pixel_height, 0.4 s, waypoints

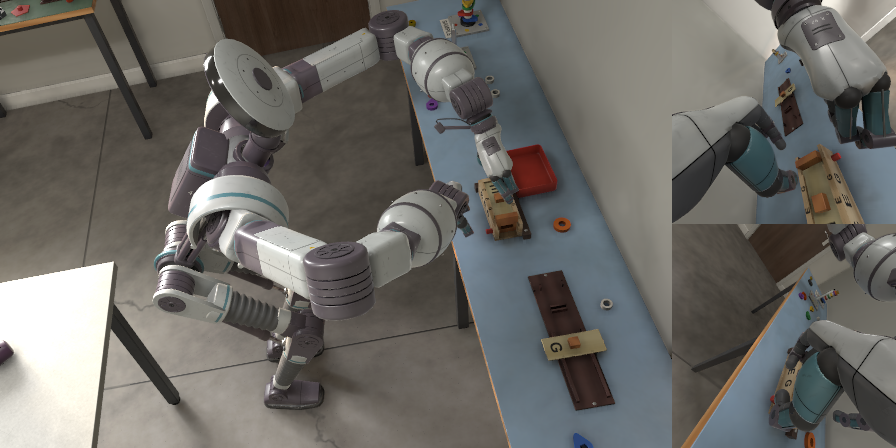R 111 1418 1170, 40 91 5, -12 0 99, 23, tips 25 28 134, 25 88 135, 9 54 93. L 212 1369 1210, 26 96 -5, -23 11 97, 24, tips 22 -27 153, 22 -88 155, 8 -54 93. Base. Camera 1510, -12 76 64, 99 16 0

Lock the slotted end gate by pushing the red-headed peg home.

R465218091500500500499t499501500i500500500m500500500 L502184155500500500501t499501500i500500500m500500500 B500500500
